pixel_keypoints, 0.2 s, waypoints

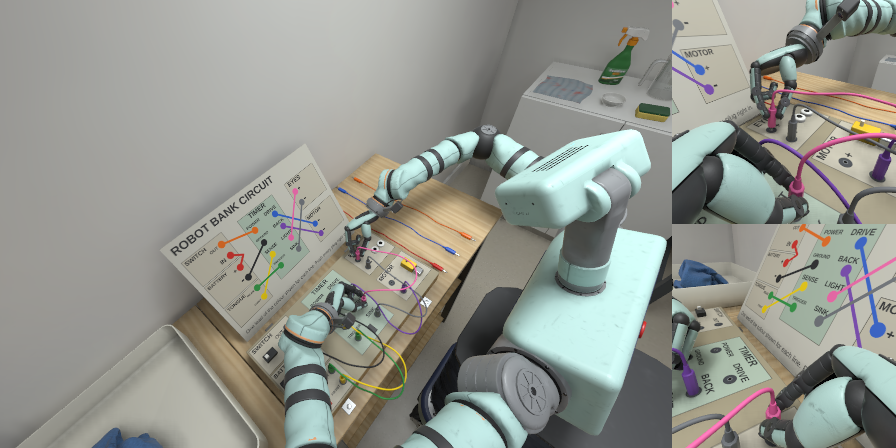R 57 76 795, 3 99 13, -99 1 11, 0, tips 13 30 104, 14 48 106, 6 37 58. L 62 178 714, 78 27 57, 22 73 -65, 1, tips 12 -29 104, 14 -47 105, 6 -38 53. Base. Camera 1568, -9 -64 -77

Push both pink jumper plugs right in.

R522476506524542505517543506t502514495i501485494m500500497 L484591520525614508525607502t503476489i504524488 B500500500
